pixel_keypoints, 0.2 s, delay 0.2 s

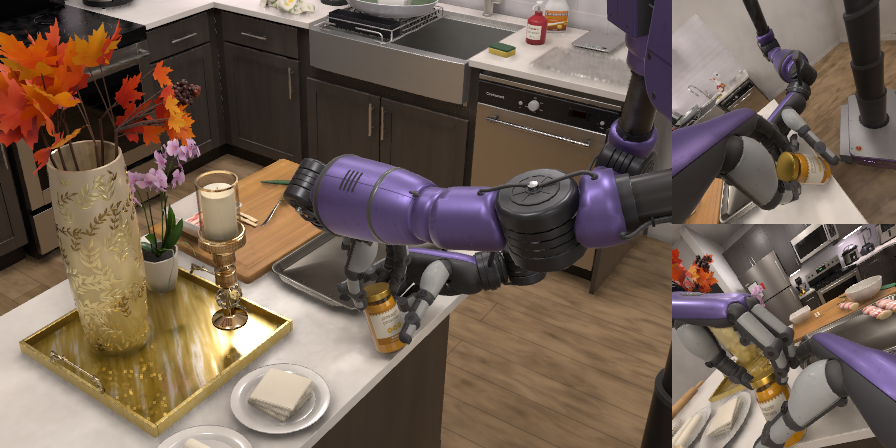R 88 186 1757, -73 63 -27, -61 -41 68, 168, tips 27 -19 216, 42 181 219, 11 183 219, -17 70 115, -37 69 104. L 82 140 1720, 2 86 51, -67 39 -63, 58, tips 26 -39 218, 42 -123 219, 11 -123 219, -17 -75 98, -39 -73 89. Camera 1149, -1 -86 -52

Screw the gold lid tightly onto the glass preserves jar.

R578574500567659501513598499t500500501i500502500m500500500r500500500l500500500 L538528501527610504547589498t502476495i498512498m500510498r499500500l501500500
